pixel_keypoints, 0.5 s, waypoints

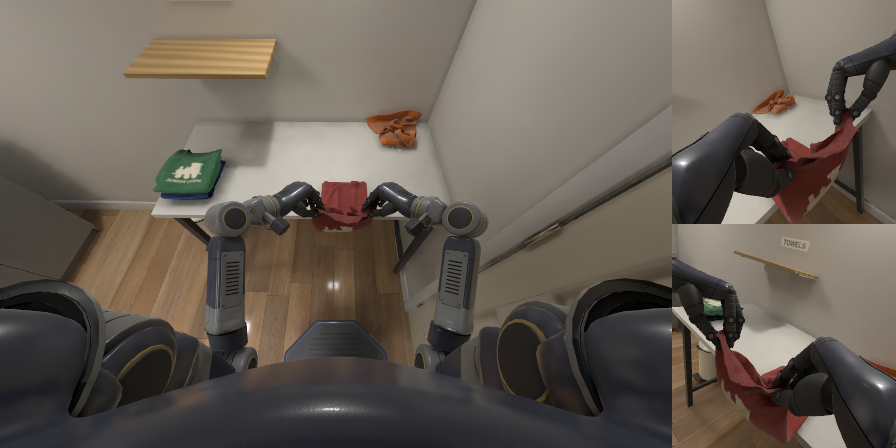R 86 -36 600, -51 34 79, -40 -91 13, 0, tips 15 40 125, 21 54 127, 2 50 127, -13 47 122, -28 49 109. L -45 -37 600, 51 34 79, -40 91 -13, 0, tips 14 -38 125, 20 -52 126, 5 -52 126, -13 -47 122, -28 -49 109. Base. Head 0 60. Camera 695, 0 -50 -87

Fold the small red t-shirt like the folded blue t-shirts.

R557402574532453551528441560t503532485i498481492m503489494l500501500 L460401576482452552487440562t504470486i500518492m500510495r500500500l500500500 B500500500 E500499
